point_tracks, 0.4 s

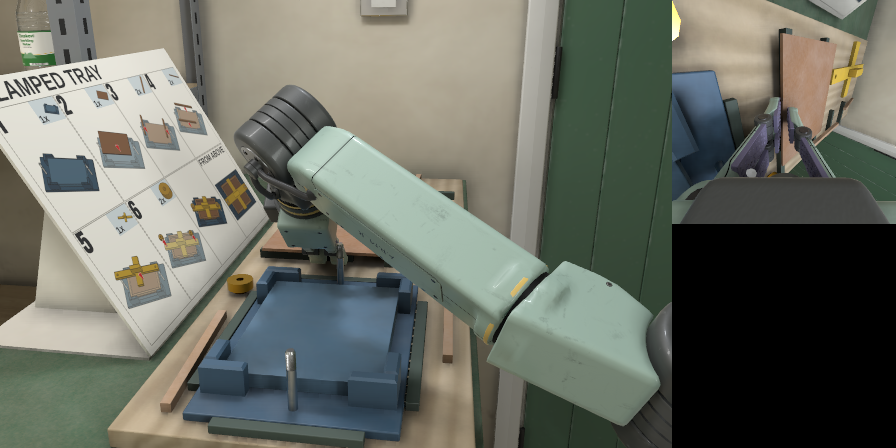R -9 28 767, 14 42 90, 11 -91 41, 8. Base. Camera 326, -2 -94 -33
0: (310.5, 202.0, 0.660)
1: (326.1, 256.8, 0.762)
2: (328.7, 236.0, 0.773)
base: (0.000, 0.000, 0.000)

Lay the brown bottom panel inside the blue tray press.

0: (310.6, 197.4, 0.659)
1: (326.4, 250.9, 0.762)
2: (328.3, 235.7, 0.770)
